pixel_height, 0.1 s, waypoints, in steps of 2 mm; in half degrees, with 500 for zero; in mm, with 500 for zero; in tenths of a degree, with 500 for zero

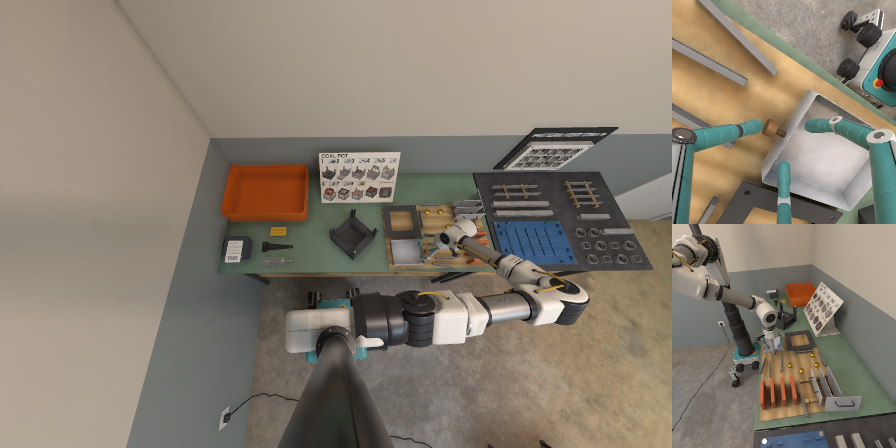R 453 1135 326, -19 98 -1, -98 -19 -4, 55, tips 0 -34 200, 30 17 199, -29 17 199. Base. Camera 1974, -1 92 39, 100 1 0

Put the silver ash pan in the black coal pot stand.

R422250412500499500499t500500500i500500500m500500500 B500500500
